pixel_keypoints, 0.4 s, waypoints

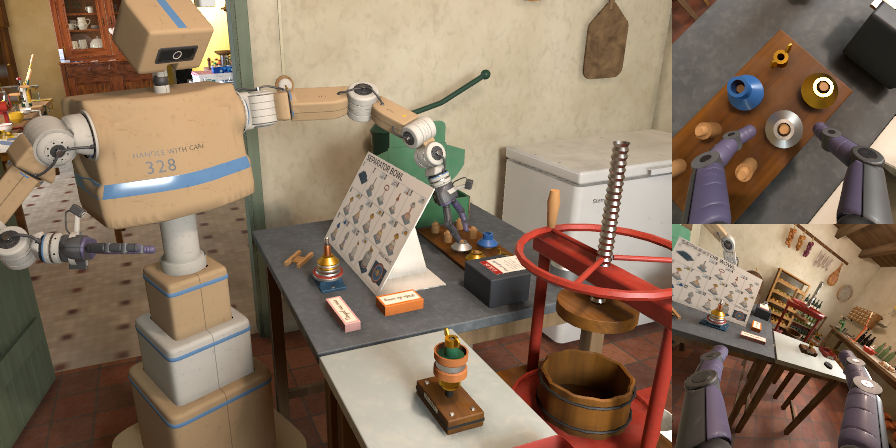R -385 49 1115, 99 1 13, 13 -7 -99, 126, tips 0 -74 146, 0 74 147. L 354 22 1592, 40 90 14, -47 33 -82, 66, tips 0 42 146, 0 -41 147. Base. Camera 1492, -3 -93 -36

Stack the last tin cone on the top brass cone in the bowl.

R243535500i500500500 L606473509617539507627522511t500500500i500500500 B500500500
